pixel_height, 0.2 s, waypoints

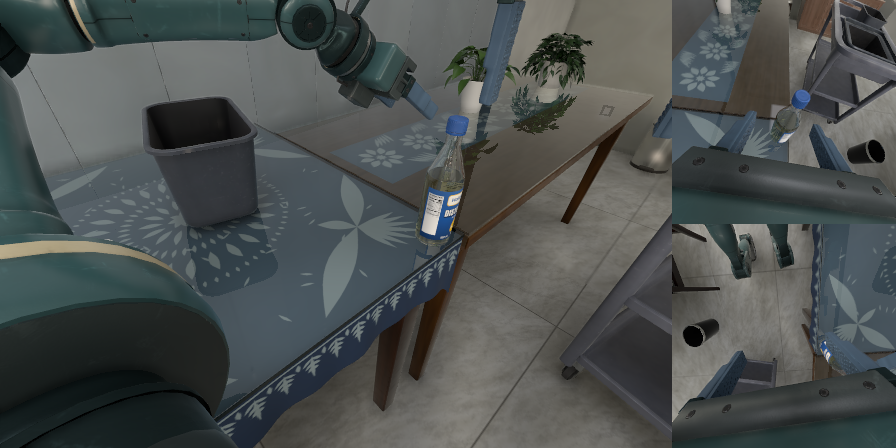R 183 70 255, 0 100 0, -76 0 65, 110. L 108 138 490, 69 59 43, 55 -4 -83, 75. Camera 416, 0 60 80, 100 0 0

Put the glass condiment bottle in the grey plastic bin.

R569100346 L424104279506508496500
